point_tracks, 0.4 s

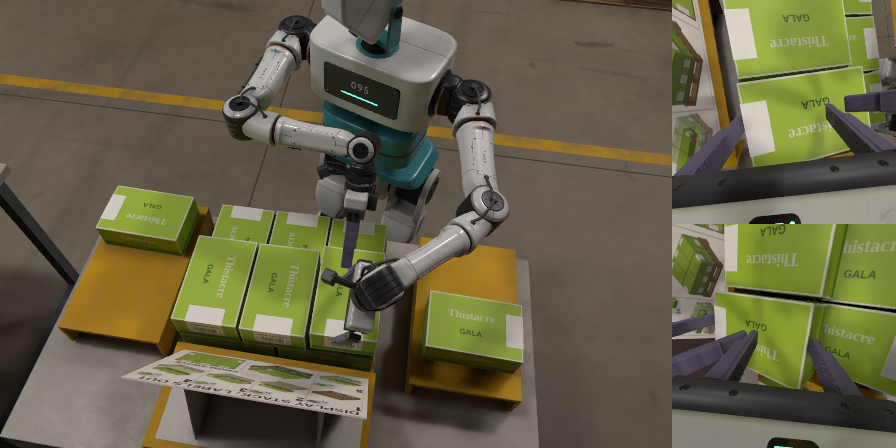R 30 69 1223, -12 90 41, 14 -40 91, 81. L 17 185 1143, -24 30 92, 16 -93 34, 128. Base. Camera 2068, 1 -57 -82
0: (355.1, 205.6, 1.174)
1: (345.4, 262.7, 1.178)
2: (350.3, 243.3, 1.269)
10: (358.6, 298.6, 1.033)
11: (348.2, 275.1, 1.169)
12: (337.4, 341.6, 1.118)
base: (0.000, 0.000, 0.000)

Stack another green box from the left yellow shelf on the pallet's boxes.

0: (352.3, 212.3, 1.197)
1: (342.5, 267.9, 1.199)
2: (347.2, 250.0, 1.288)
10: (355.1, 303.4, 1.056)
11: (345.5, 279.0, 1.191)
12: (335.1, 343.8, 1.144)
